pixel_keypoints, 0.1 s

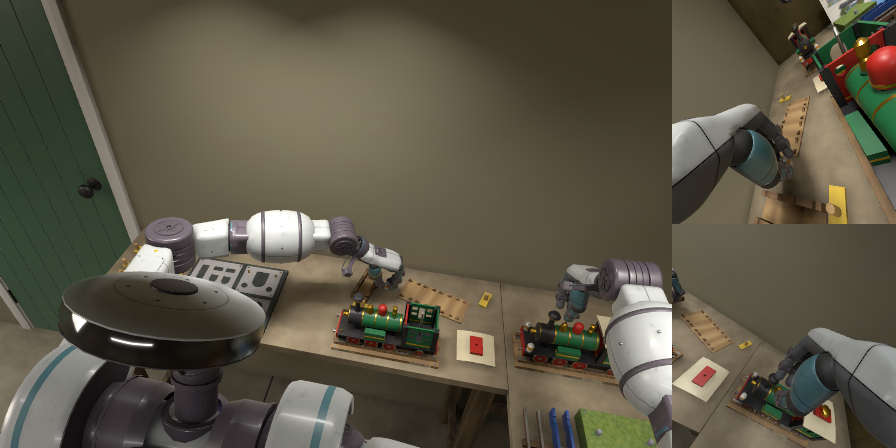R 553 203 1100, 0 77 64, 21 -63 75, 16, tips 21 40 153, 34 76 155, 9 76 155. L 154 181 1416, 10 67 74, -99 14 1, 5, tips 21 -45 153, 34 -72 155, 9 -70 155. Base. Camera 1115, 1 -77 -64

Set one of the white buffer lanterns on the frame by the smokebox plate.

R747573500731636497728615502t500499500i500500500m500500500 L549528466547567467553567466t501492498i499504499m499504498 B500500500
